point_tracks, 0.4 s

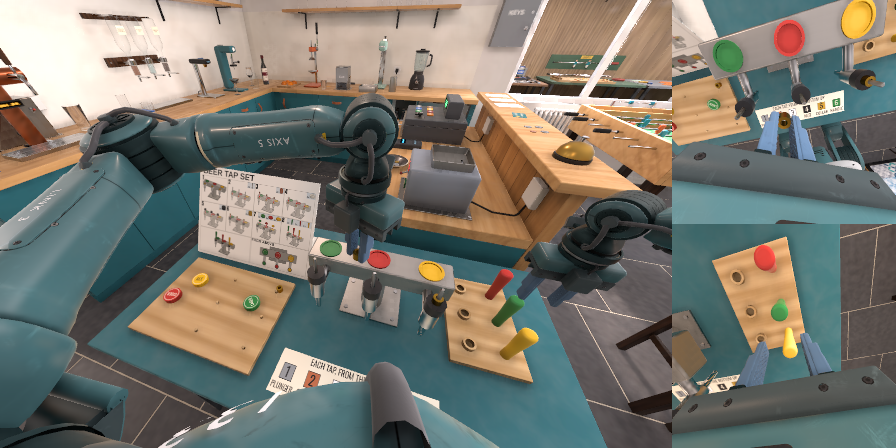R 413 146 456, 0 77 64, 96 19 -22, 46. L 39 48 393, 0 77 64, 72 44 -54, 16. Base. Head 11 40. Camera 591, 0 -77 -64
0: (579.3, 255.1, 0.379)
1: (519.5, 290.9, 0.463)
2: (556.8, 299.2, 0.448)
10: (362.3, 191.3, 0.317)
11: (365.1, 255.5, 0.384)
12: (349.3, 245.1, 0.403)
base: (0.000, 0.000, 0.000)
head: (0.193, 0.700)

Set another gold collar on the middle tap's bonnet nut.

0: (579.1, 255.3, 0.379)
1: (519.3, 291.0, 0.463)
2: (556.6, 299.3, 0.449)
10: (384.7, 206.9, 0.322)
11: (380.1, 265.1, 0.393)
12: (370.9, 259.1, 0.404)
